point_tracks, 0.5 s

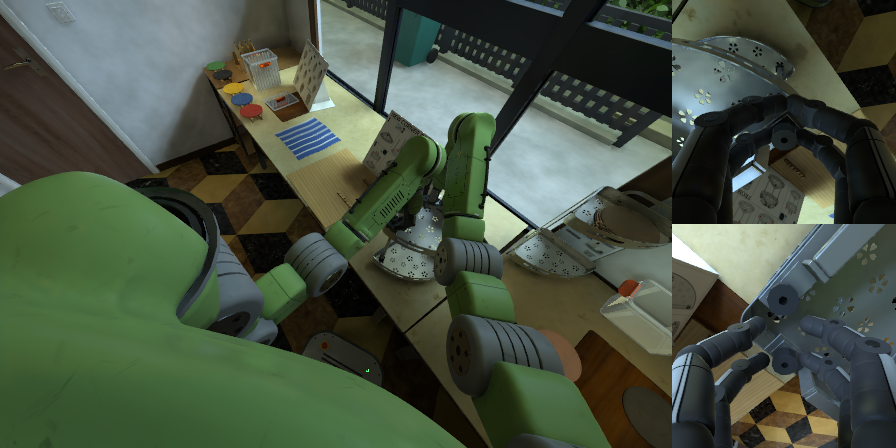R 311 -80 729, 0 53 85, -19 83 -52, 28, tips 18 -22 147, 18 22 146, -18 23 147, -18 -22 146. L 178 -3 682, 0 53 85, -99 -12 8, 0, tips 18 8 143, 18 -4 141, -18 -17 146, -18 18 145. Base. Camera 897, 0 -53 -85
0: (446.0, 171.8, 0.627)
1: (430.4, 192.7, 0.742)
2: (430.8, 204.2, 0.717)
3: (0.018, -0.022, 0.147)
4: (0.018, 0.022, 0.146)
5: (-0.018, 0.023, 0.147)
6: (-0.018, -0.022, 0.146)
10: (403.8, 197.2, 0.580)
11: (390.3, 221.6, 0.682)
12: (396.9, 222.4, 0.681)
13: (0.018, 0.008, 0.143)
14: (0.018, -0.004, 0.141)
15: (-0.018, -0.017, 0.146)
16: (-0.018, 0.018, 0.145)
base: (0.000, 0.000, 0.000)

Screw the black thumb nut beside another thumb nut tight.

0: (446.4, 172.2, 0.626)
1: (430.6, 193.0, 0.741)
2: (431.1, 204.7, 0.716)
3: (0.018, -0.023, 0.147)
10: (403.7, 197.2, 0.580)
11: (387.5, 221.3, 0.683)
12: (399.6, 222.7, 0.680)
13: (0.018, 0.016, 0.147)
14: (0.018, -0.016, 0.146)
15: (-0.018, -0.016, 0.147)
16: (-0.018, 0.014, 0.147)
